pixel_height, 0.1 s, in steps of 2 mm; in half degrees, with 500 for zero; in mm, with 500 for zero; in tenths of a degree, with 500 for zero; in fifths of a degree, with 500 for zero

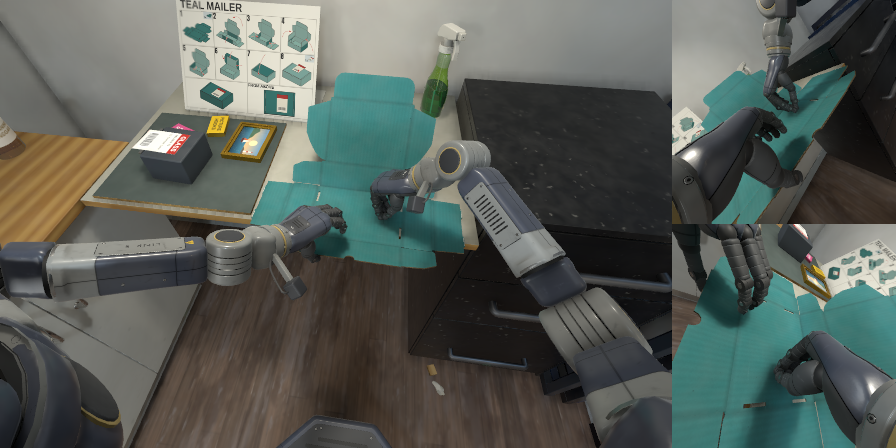R 110 559 467, -1 100 1, -82 -1 58, 0, tips 15 43 123, 22 49 125, 5 47 123, -12 51 122, -28 53 109. L -15 546 380, 30 91 30, -64 42 -64, 64, tips 16 -6 125, 21 -85 125, 4 -85 125, -13 -86 122, -28 -88 109. Base. Head 8 52. Camera 1475, 0 79 62, 100 0 0

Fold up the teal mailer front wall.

R382218451499500499500t504529485i497485492m500495497r500500500l500500500 L329225477491495508487t498495500i500499500m500500501r500500500l500500500 B500500500 E500500
